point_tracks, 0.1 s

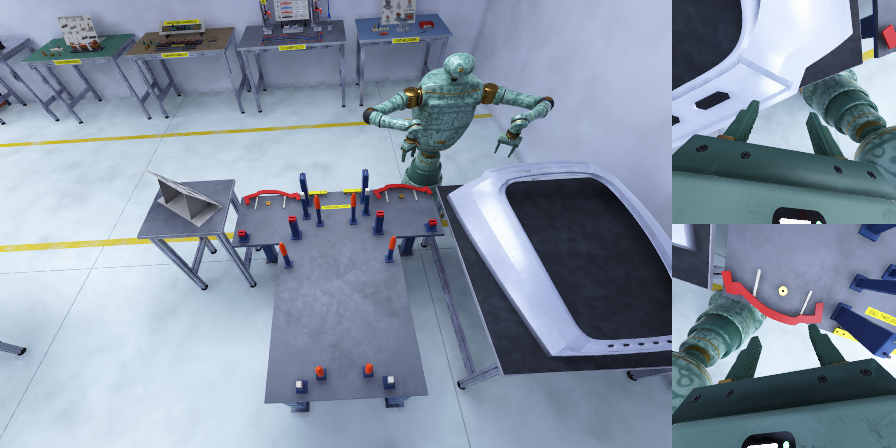R 437 -403 1701, 3 60 80, -82 48 -33, 66. L 1005 -428 1687, 5 60 80, -83 -42 36, 67. Base. Camera 1481, -4 -60 -80
0: (410.6, 140.1, 1.605)
1: (412.0, 153.8, 1.715)
2: (401.7, 159.5, 1.686)
10: (510.8, 135.1, 1.591)
11: (494.3, 149.7, 1.703)
12: (509.4, 154.4, 1.671)
base: (0.000, 0.000, 0.000)

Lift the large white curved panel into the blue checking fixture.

0: (410.6, 140.0, 1.605)
1: (412.1, 153.7, 1.715)
2: (401.7, 159.4, 1.686)
10: (510.8, 135.0, 1.592)
11: (494.3, 149.6, 1.703)
12: (509.4, 154.3, 1.672)
base: (-0.001, 0.046, -0.001)
